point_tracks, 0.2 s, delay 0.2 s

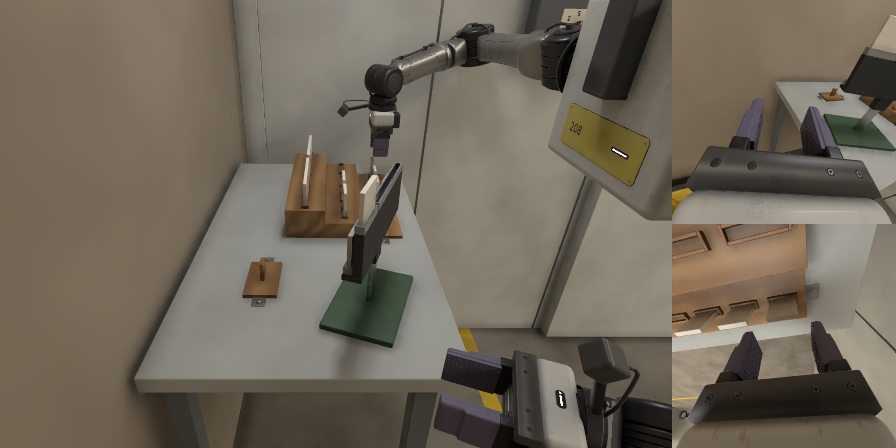R 116 -207 1105, -2 87 50, -2 -50 87, 62. L 112 158 392, -94 -19 27, 33 -47 82, 48. Base. Camera 474, 2 -87 -50
0: (381.2, 101.2, 1.045)
1: (379.7, 151.6, 1.069)
2: (376.3, 141.4, 1.140)
10: (591.9, 430.2, 0.359)
11: (455.6, 362.3, 0.420)
12: (448.7, 418.8, 0.364)
base: (0.000, 0.000, 0.000)

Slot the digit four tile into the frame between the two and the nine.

0: (381.1, 104.5, 1.050)
1: (379.4, 154.6, 1.074)
2: (376.1, 144.3, 1.145)
10: (591.8, 430.4, 0.359)
11: (455.4, 362.4, 0.419)
12: (448.5, 418.9, 0.364)
